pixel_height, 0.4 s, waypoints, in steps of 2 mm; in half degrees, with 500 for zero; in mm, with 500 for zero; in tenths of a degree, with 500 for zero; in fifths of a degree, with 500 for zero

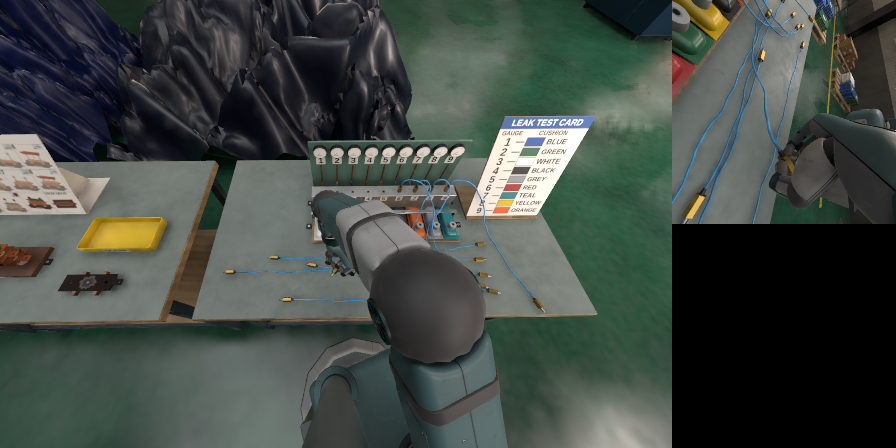R -3 660 219, -40 89 -20, 83 26 -49, 2, tips 18 37 106, 18 61 106, 7 45 62. Base. Head 70 60. Camera 1565, 0 87 50, 100 0 0

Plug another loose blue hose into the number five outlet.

R341256464529492517498t502512493i502490494m500500499 B500500500
